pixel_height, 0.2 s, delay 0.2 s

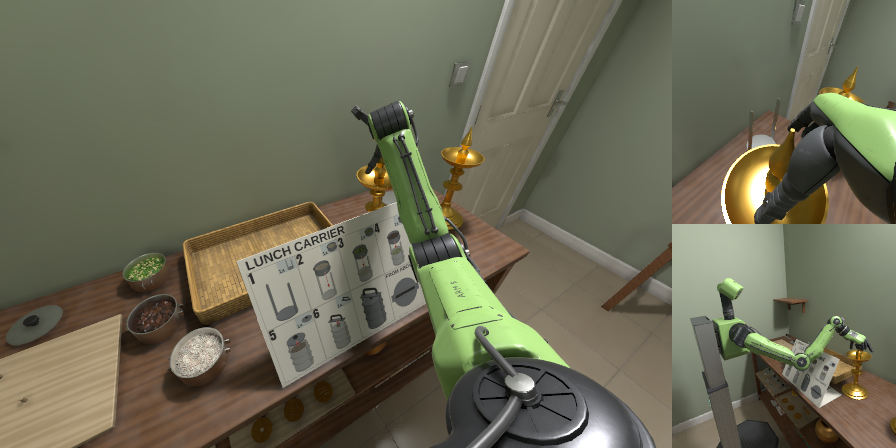R 132 341 681, -20 91 37, 73 -11 68, 69, tips 15 -11 124, 15 104 124, 7 43 74, -10 40 66. Base. Head -33 40. Camera 641, 0 64 77, 100 0 0

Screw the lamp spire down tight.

R382157307493482485499t500500500i500500500m500500499r500500500 B500500500
